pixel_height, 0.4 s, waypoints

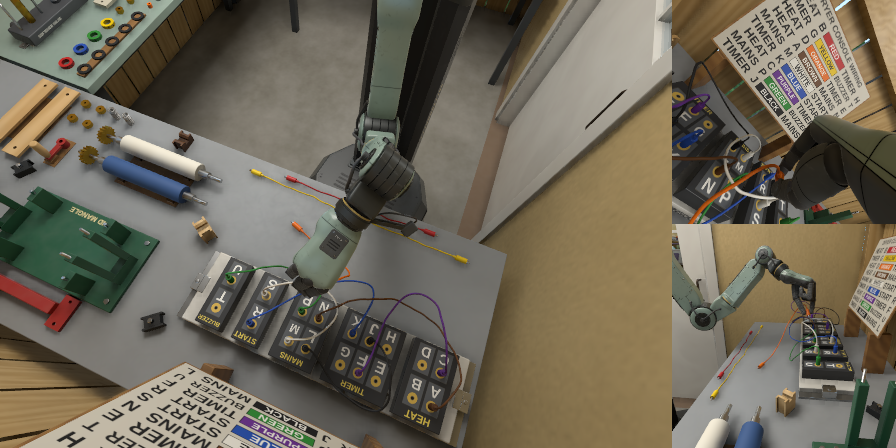R -40 656 170, -41 91 -5, -44 -24 -86, 0, tips 18 43 149, 22 70 152, 8 54 76, -14 52 67. Base. Camera 852, 2 91 41, 100 -2 0

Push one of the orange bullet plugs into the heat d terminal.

R374322196497489461501t503518494i503481493m500499500r500500500 B500500500
